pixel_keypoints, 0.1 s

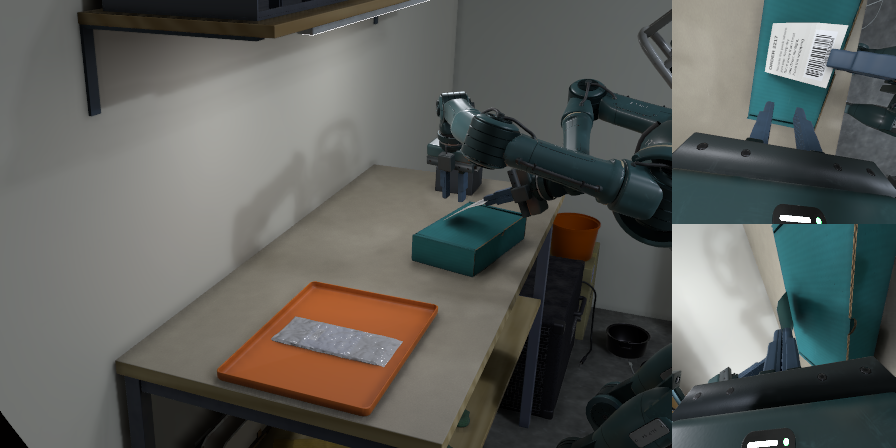R 355 -56 1828, -74 21 63, 34 94 9, 0. L 265 -67 1787, 8 86 50, 82 23 -53, 29. Base. Camera 738, 1 -93 -36

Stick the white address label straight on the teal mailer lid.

R701461503653474503655482503 L616381501626457501607451501 B500500500
